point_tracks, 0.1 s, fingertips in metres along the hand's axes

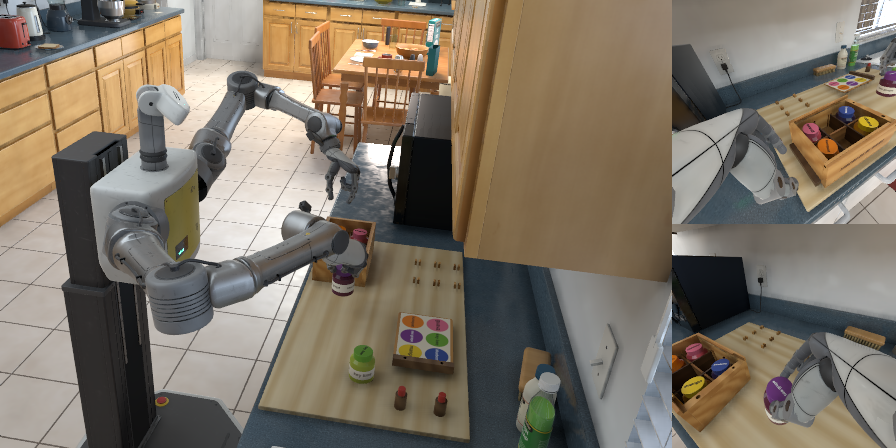R 22 104 1497, -9 50 86, 99 1 10, 20, tips 14 24 134, 17 74 135, 7 47 71, -11 45 63. L 12 -80 1873, -18 98 6, -94 -19 27, 24, tips 14 -23 134, 16 -79 136, 7 -47 80, -11 -43 72. Base. Camera 907, 6 -89 -45
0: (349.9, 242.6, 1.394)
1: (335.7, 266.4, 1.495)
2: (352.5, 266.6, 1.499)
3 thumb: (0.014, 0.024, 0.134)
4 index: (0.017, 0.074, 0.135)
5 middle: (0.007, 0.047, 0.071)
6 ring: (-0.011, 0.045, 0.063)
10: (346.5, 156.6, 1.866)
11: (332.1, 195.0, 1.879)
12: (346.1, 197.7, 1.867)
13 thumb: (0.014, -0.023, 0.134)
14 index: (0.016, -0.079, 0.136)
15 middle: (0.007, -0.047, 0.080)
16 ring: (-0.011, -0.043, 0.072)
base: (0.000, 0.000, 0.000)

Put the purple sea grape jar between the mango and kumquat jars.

0: (352.1, 222.9, 1.433)
1: (337.8, 247.9, 1.532)
2: (348.0, 247.4, 1.538)
3 thumb: (0.016, 0.043, 0.129)
4 index: (0.019, 0.055, 0.130)
5 middle: (0.007, 0.047, 0.069)
6 ring: (-0.011, 0.046, 0.061)
10: (346.9, 156.8, 1.867)
11: (332.4, 195.1, 1.879)
12: (346.4, 197.8, 1.868)
14 index: (0.016, -0.079, 0.135)
15 middle: (0.006, -0.047, 0.080)
